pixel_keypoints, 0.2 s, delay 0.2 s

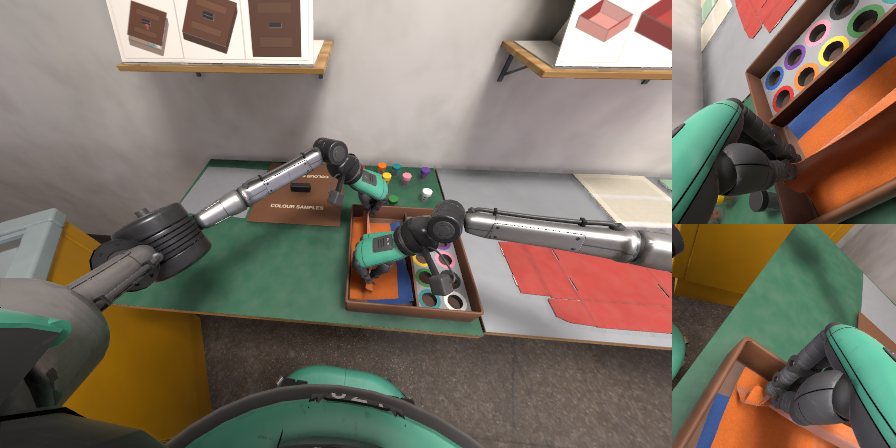R 75 120 512, 1 62 78, -100 -7 6, 0, tips 13 42 124, 23 47 125, 4 51 127, -13 47 121, -27 49 109. L 94 -39 626, 2 49 87, -100 -5 5, 0, tips 14 -45 125, 23 -51 126, 4 -49 127, -13 -47 122, -28 -49 109. Base. Head 8 46. Camera 560, -1 -62 -78

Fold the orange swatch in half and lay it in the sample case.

R547543536544583529535582529t504520492i497491496m500492496r500500500l500500500 L547447529536486525545486524t503478491i496515494m501508496r500500500 B500500500 E500500
